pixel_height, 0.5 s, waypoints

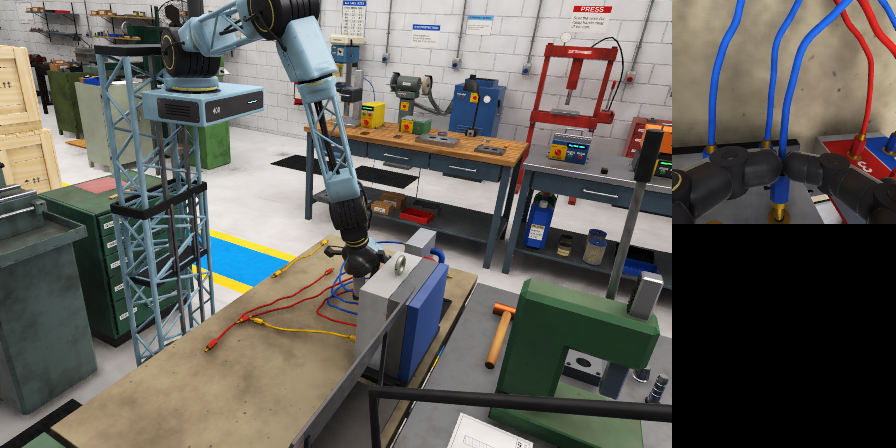R 130 649 1047, 29 93 23, 37 -33 87, 0, tips 0 -14 158, 30 106 172, 0 9 160, -30 94 177. Base. Camera 746, 2 40 92, 100 -5 0

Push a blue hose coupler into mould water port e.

R372289100500499500500t500506497i500503498m500491495r500499500 B500500500
